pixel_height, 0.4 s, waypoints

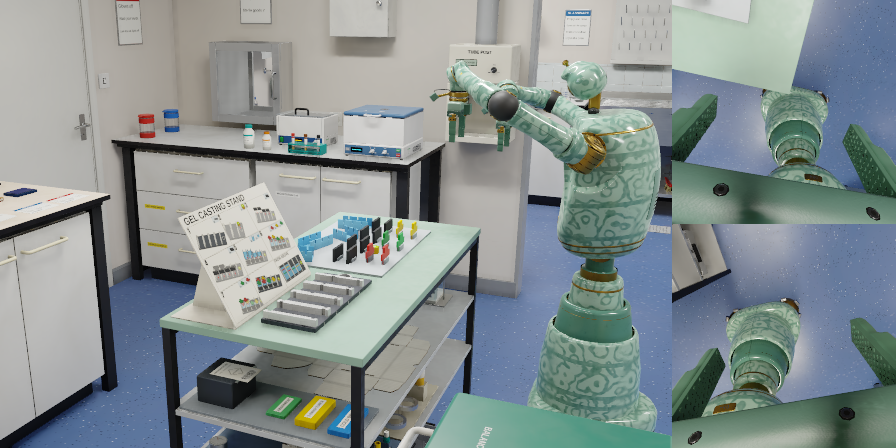R 653 504 2853, 0 100 0, 41 0 91, 110. L 416 413 2529, 0 100 0, 41 0 91, 110. Base. Camera 741, 0 28 96, 100 0 0

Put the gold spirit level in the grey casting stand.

R502145237500500500500 L456135328 B469592426
